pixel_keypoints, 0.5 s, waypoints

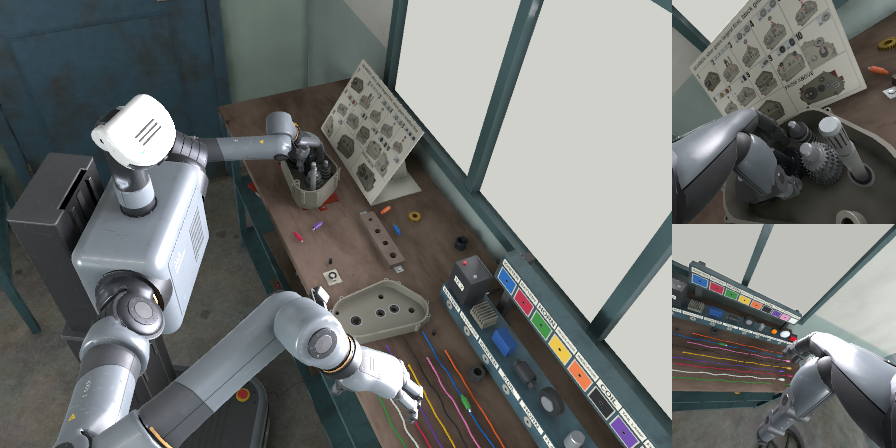R 61 270 907, -5 66 75, 99 10 -2, 96, tips 17 -13 122, 29 106 123, 6 107 125, -18 107 121. L -83 -192 1794, -5 66 75, -73 49 -48, 49, tips 16 -12 124, 26 -78 125, 6 -77 125, -13 -41 61. Base. Camera 1303, 5 -66 -75

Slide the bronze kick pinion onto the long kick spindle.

R545695500 L480348476471401479485388476t500497500i500500499m500500500r500501505 B500500500
